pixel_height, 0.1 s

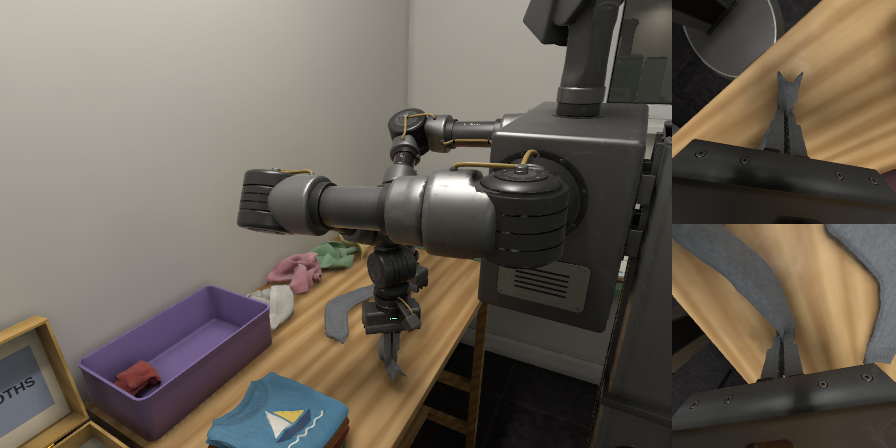R 139 602 934, 0 100 0, -72 0 70, 4. L 89 602 757, 0 100 1, -99 0 -13, 3. Base. Camera 662, -2 37 93, 100 4 0

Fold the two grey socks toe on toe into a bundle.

R398300072500501499501 L385346072500501500501 B500500500
